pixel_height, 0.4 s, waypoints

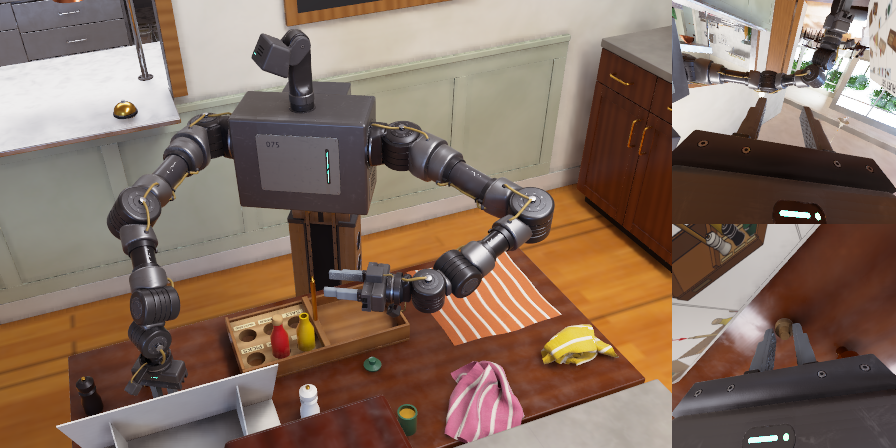R -446 1244 1085, 0 100 0, -98 0 19, 25. L -51 972 1164, -98 1 19, -19 0 -98, 48. Base. Camera 1272, -3 57 82, 100 4 0

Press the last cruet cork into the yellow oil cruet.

R166400028500500500494 L331282300 B500500500
